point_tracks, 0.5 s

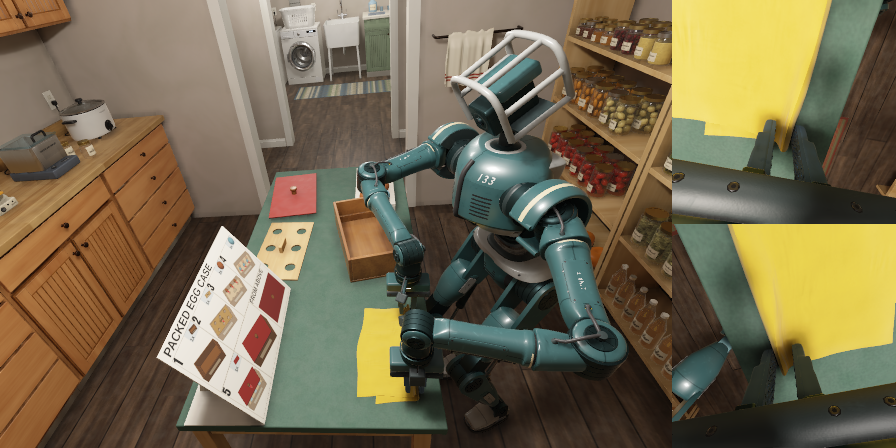R 200 239 1035, 9 81 58, -99 1 14, 20. L 181 374 848, 10 80 59, 99 -2 -14, 20. Base. Camera 839, -10 -81 -58
0: (406.8, 277.2, 0.965)
1: (413.2, 308.1, 1.032)
2: (398.8, 307.8, 1.038)
10: (415.3, 354.6, 0.777)
11: (422.4, 385.8, 0.845)
12: (404.8, 385.1, 0.851)
base: (0.000, 0.000, 0.000)

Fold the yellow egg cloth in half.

0: (409.4, 272.2, 0.953)
1: (418.4, 303.8, 1.020)
2: (398.5, 303.5, 1.027)
10: (419.0, 349.7, 0.766)
11: (429.2, 381.9, 0.833)
12: (404.8, 380.9, 0.840)
